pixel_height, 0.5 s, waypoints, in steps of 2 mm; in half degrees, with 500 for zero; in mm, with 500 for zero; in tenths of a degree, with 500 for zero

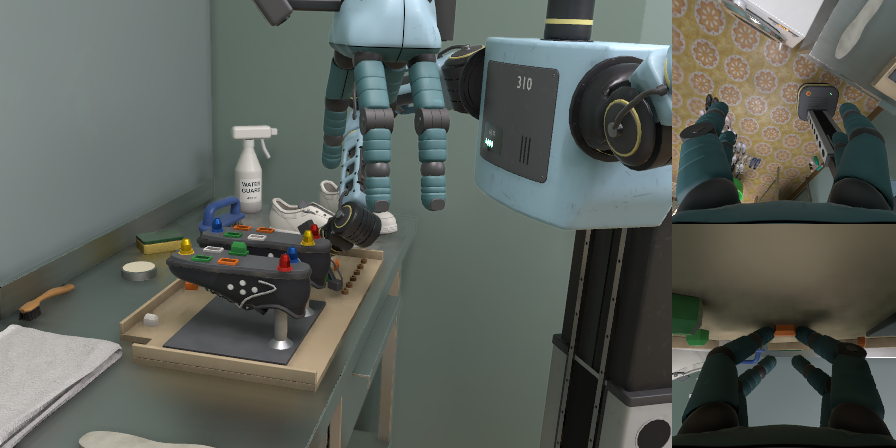R -92 474 1283, -64 58 50, -62 0 -79, 20, tips 18 -17 131, 19 19 131, -19 16 131, -19 -17 131. L 33 101 486, 0 100 0, -23 0 97, 112, tips 19 66 131, 19 -66 131, -19 -66 131, -19 66 131. Base. Camera 1413, 1 28 96, 100 -3 0

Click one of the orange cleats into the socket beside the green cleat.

R281264473499501498482t500507498i500490497m500491497r500509497 L376168656 B500500500
